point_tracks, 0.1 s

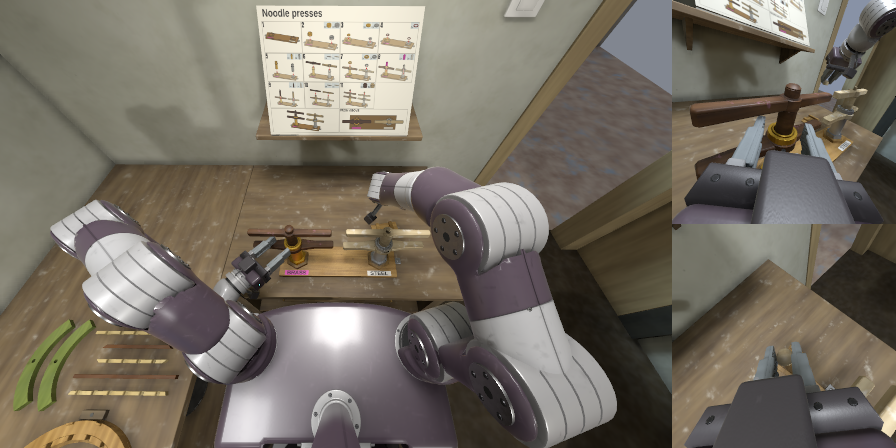R 195 -84 718, 39 -3 92, 80 50 -33, 23. L -165 66 664, 66 -61 43, 75 55 -37, 52. Base. Head 0 57. Camera 758, 0 -55 -84
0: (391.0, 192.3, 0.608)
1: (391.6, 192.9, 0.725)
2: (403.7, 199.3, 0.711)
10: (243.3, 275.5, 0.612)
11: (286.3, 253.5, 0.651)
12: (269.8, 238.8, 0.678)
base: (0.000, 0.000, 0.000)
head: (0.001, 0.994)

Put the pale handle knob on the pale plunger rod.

0: (386.5, 196.5, 0.555)
1: (392.9, 199.0, 0.667)
2: (402.2, 205.3, 0.655)
10: (243.2, 275.4, 0.612)
11: (286.2, 253.4, 0.652)
12: (269.8, 238.7, 0.678)
head: (-0.001, 0.993)
